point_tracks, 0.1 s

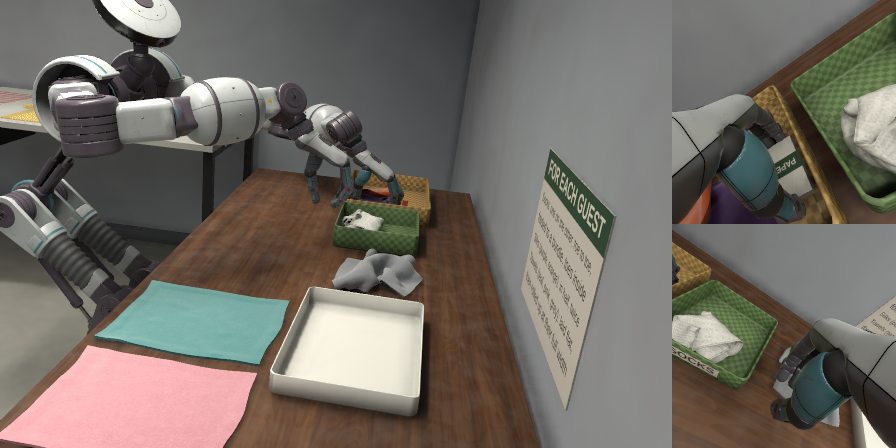R -25 -65 1553, -9 94 33, 99 13 -9, 26, tips 21 35 153, 30 81 154, 6 81 155. L 116 -53 1894, -9 94 33, -99 -13 9, 84, tips 22 -6 153, 30 -111 155, 5 -111 154. Base. Camera 1402, 9 -94 -33
0: (329.5, 148.9, 1.514)
1: (315.9, 195.3, 1.555)
2: (334.3, 197.7, 1.551)
3: (0.021, 0.035, 0.153)
4: (0.030, 0.081, 0.154)
5: (0.006, 0.081, 0.155)
10: (378.0, 166.6, 1.854)
11: (356.3, 203.1, 1.899)
12: (390.7, 207.4, 1.889)
13: (0.022, -0.006, 0.153)
14: (0.030, -0.111, 0.155)
15: (0.005, -0.111, 0.154)
base: (0.000, 0.000, 0.000)

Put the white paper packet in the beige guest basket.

0: (329.5, 148.9, 1.514)
1: (315.9, 195.3, 1.555)
2: (334.3, 197.6, 1.551)
4: (0.030, 0.081, 0.155)
10: (377.9, 167.2, 1.855)
11: (358.6, 204.0, 1.899)
12: (388.2, 207.7, 1.891)
13: (0.022, -0.019, 0.153)
14: (0.029, -0.103, 0.155)
15: (0.006, -0.105, 0.154)
